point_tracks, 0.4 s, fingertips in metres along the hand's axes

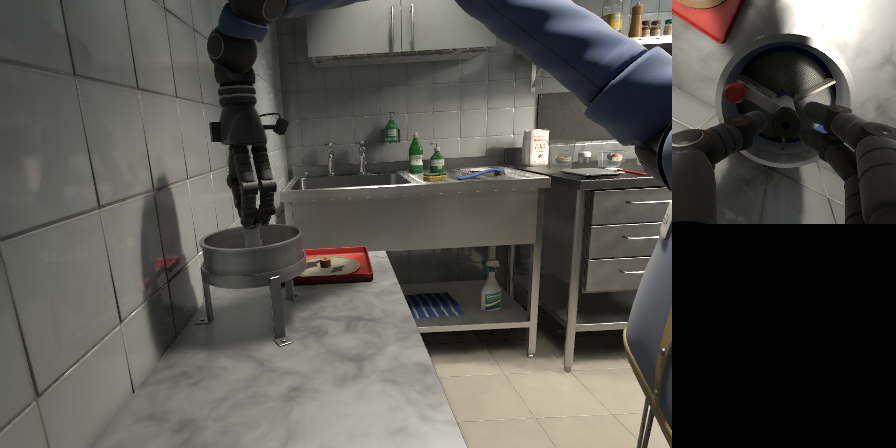R -149 -21 707, 6 97 22, 49 17 -86, 36, tips 0 -30 177, 15 29 178, -15 29 178. Camera 1147, -5 -97 -22
0: (241.2, 140.2, 0.680)
1: (243.8, 208.7, 0.731)
2: (253.9, 213.3, 0.683)
3 thumb: (0.000, -0.030, 0.177)
4 index: (0.015, 0.029, 0.178)
5 middle: (-0.015, 0.029, 0.178)

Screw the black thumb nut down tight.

0: (241.3, 140.4, 0.679)
1: (233.4, 211.4, 0.712)
2: (263.6, 211.2, 0.699)
3 thumb: (0.000, -0.029, 0.176)
4 index: (0.015, 0.028, 0.178)
